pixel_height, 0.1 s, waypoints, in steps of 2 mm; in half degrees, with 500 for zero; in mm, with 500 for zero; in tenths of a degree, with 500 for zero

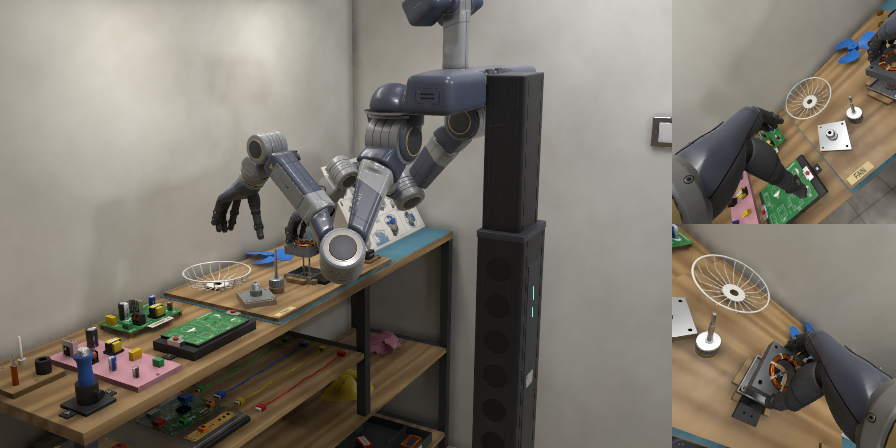R -93 548 1943, 0 100 0, -85 0 53, 75, tips 15 3 125, 21 93 126, 4 94 125, -12 94 121, -28 90 109. L -222 436 1689, 0 100 0, 71 0 -70, 96, tips 15 12 123, 21 -106 124, 4 -106 125, -13 -107 122, -28 -104 102. Base. Camera 1476, 0 24 97, 100 2 0

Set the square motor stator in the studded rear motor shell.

R304246462500499500485t502555486i499466497m500482498r500491500l500500500 L243229520499501500500 B500500500
